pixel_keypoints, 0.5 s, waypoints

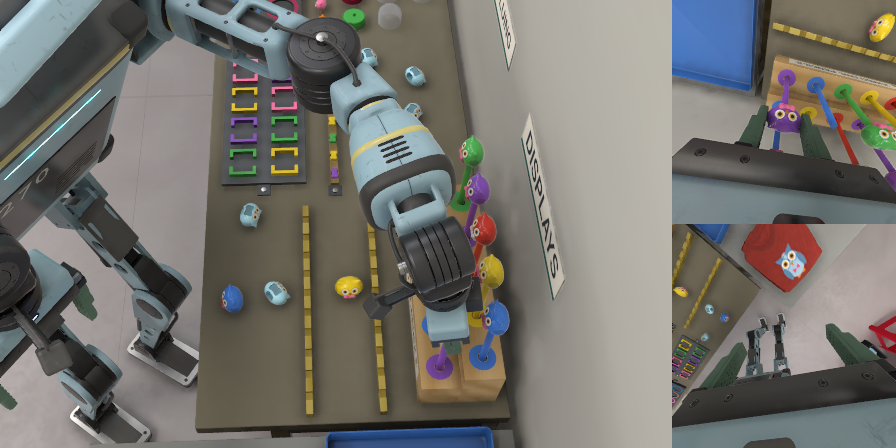R -304 135 866, 0 52 85, -56 71 -44, 110. L 153 140 1100, 19 51 84, -3 -85 52, 43. Camera 1206, 0 -53 -85

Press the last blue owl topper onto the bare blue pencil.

R173613500253619500166762500 L600594499604615502610693496
